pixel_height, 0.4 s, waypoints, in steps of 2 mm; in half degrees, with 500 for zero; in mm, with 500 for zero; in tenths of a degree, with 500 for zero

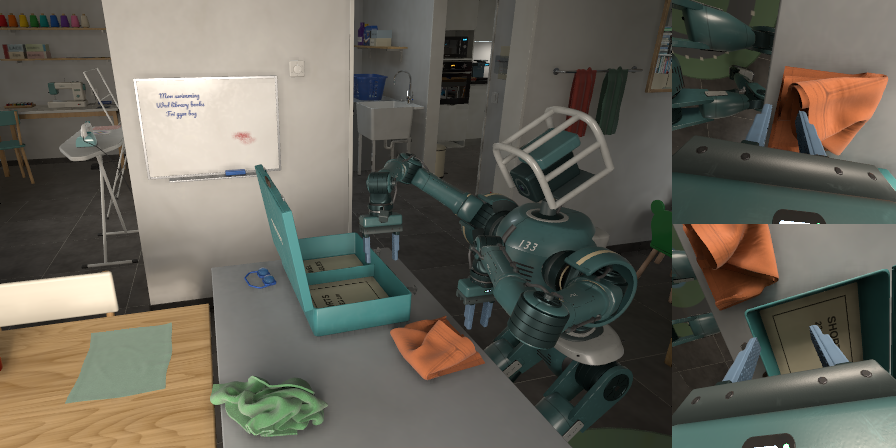R 127 575 1227, 3 98 -17, -97 -1 -24, 70. L 355 675 1049, -3 100 4, -96 -2 -26, 35. Base. Camera 1550, 0 36 93, 100 0 0

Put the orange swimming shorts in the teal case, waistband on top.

R381256487 L474311461503500499514 B500500500
